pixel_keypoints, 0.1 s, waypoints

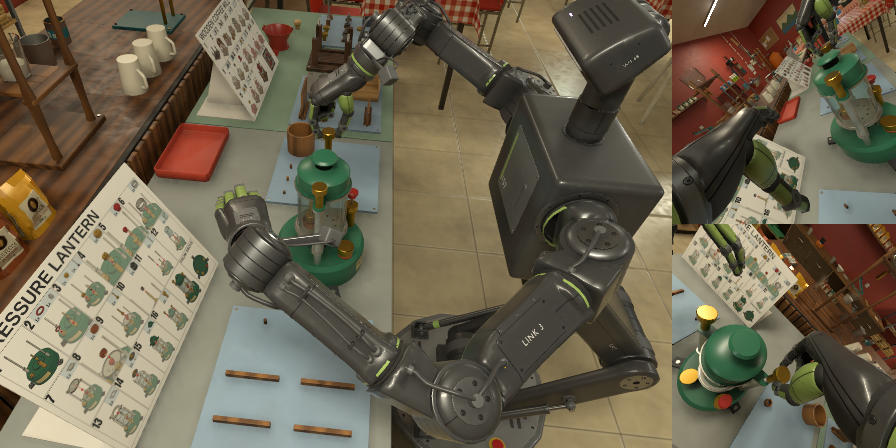R -15 -185 917, -5 69 72, -100 3 -9, 12, tips 14 28 124, 15 65 126, 7 45 63, -10 43 56, -22 41 51. L -136 22 766, -15 39 91, 26 90 -35, 96, tips 15 24 116, 21 -118 117, 4 -118 118, -12 -119 114, -28 -114 95. Base. Camera 808, 5 -71 -71

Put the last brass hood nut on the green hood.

R494283504497364503487364504t501514496i502486496m500500500r500500500l501500501 L418472501426565500412473501t500500500i500500499m500500500r500500500l500499499 B500500500
